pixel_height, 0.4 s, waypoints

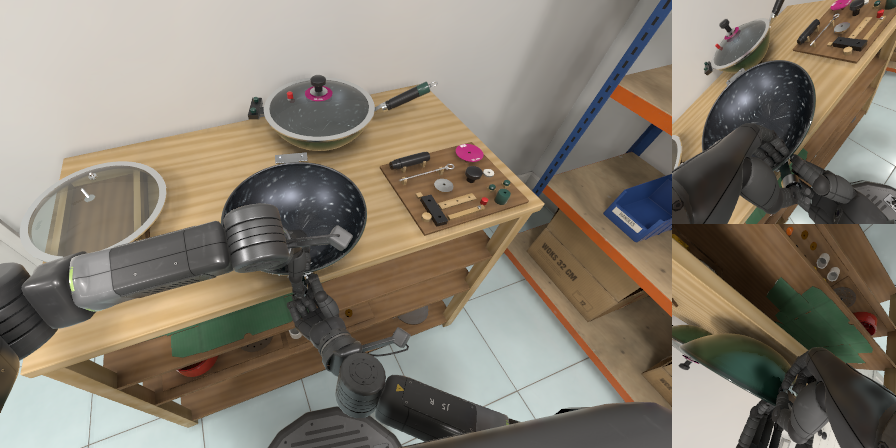R -56 560 316, -42 -40 82, -23 91 33, 0, tips 18 35 105, 19 55 107, 7 45 76, -10 41 67, -21 40 61. L -63 542 296, 10 97 -21, 0 -21 -98, 42, tips 14 -16 124, 21 -76 125, 4 -71 125, -12 -71 122, -27 -71 109. Base. Head -10 52. Camera 632, 0 79 61, 100 0 0

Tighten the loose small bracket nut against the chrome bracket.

R306273071500500500504t500498500i499505501m500500500r500500499l500500499 L302277089499500499486t501487498i500504500m500503500r500501500l500500500 B500499500 E499499
